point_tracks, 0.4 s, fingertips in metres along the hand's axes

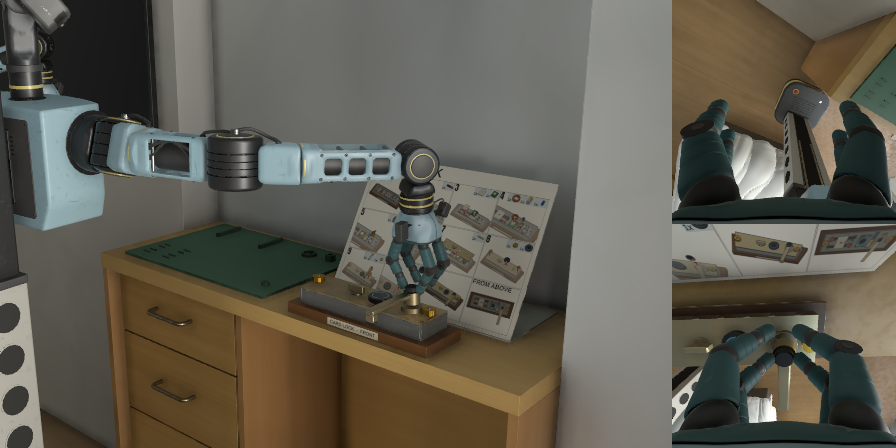R 147 101 1498, 5 94 34, 73 19 -65, 16, tips 19 -16 132, 19 16 131, -19 18 132, -19 -18 132. L -702 -205 2019, 0 96 28, 98 6 -20, 112, tips 19 66 131, 19 -66 131, -19 -66 131, -19 66 131. Base. Camera 613, 0 -96 -27
0: (415.7, 216.2, 1.457)
1: (409.1, 276.9, 1.509)
2: (425.2, 281.7, 1.486)
3 thumb: (0.019, -0.016, 0.132)
4 index: (0.019, 0.016, 0.131)
5 middle: (-0.019, 0.018, 0.132)
6 ring: (-0.019, -0.018, 0.132)
10: (40.0, 88.1, 1.986)
11: (69.5, 139.2, 2.005)
12: (20.1, 137.0, 2.032)
13 thumb: (0.019, 0.066, 0.131)
14 index: (0.019, -0.066, 0.131)
15 middle: (-0.019, -0.066, 0.131)
16 ring: (-0.019, 0.066, 0.131)
base: (0.000, 0.000, 0.000)

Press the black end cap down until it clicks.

0: (415.2, 219.3, 1.459)
1: (408.7, 279.9, 1.511)
2: (424.6, 284.6, 1.488)
5 middle: (-0.019, 0.008, 0.129)
6 ring: (-0.019, -0.009, 0.129)
10: (39.9, 88.2, 1.986)
11: (69.4, 139.2, 2.005)
12: (20.0, 137.0, 2.032)
